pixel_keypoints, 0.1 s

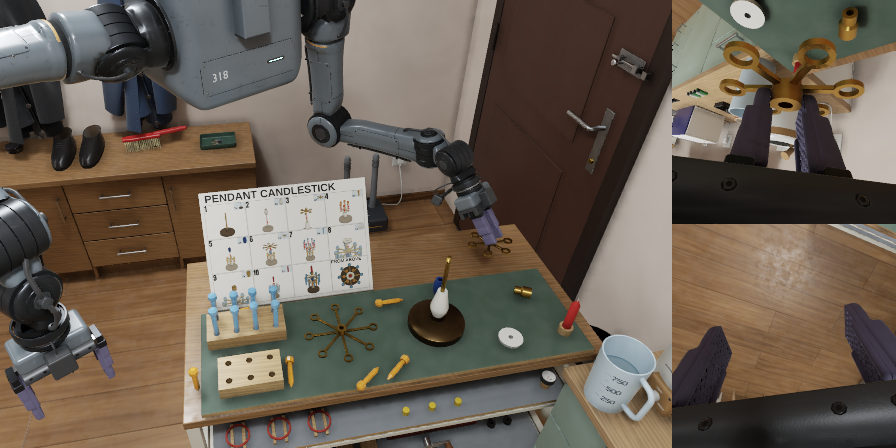R -393 243 780, -2 78 63, 75 -41 53, 94. L 373 29 1245, 47 87 13, 62 -43 65, 23. Base. Camera 1016, 2 -78 -63

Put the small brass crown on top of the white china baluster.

R211664500 L621446455646509458640520462 B500500500
